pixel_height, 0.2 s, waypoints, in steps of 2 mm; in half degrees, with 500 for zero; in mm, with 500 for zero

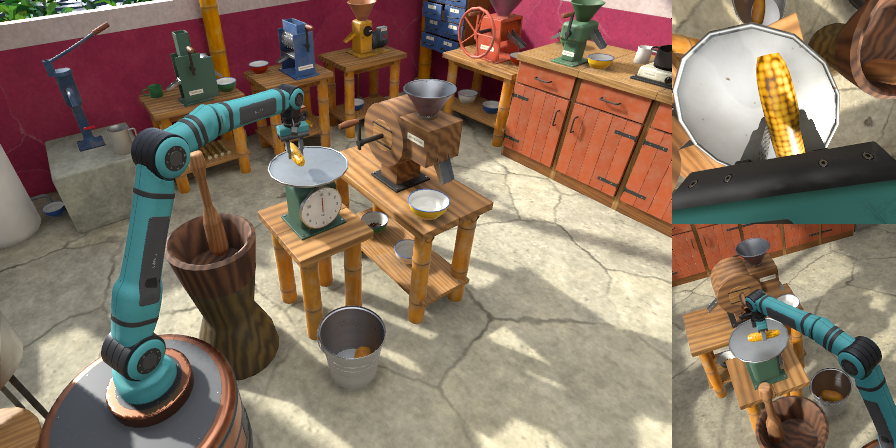R -189 800 1516, 0 100 0, -91 0 -40, 37. Camera 1705, -3 60 80, 100 4 0

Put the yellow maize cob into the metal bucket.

R302160453500499500496
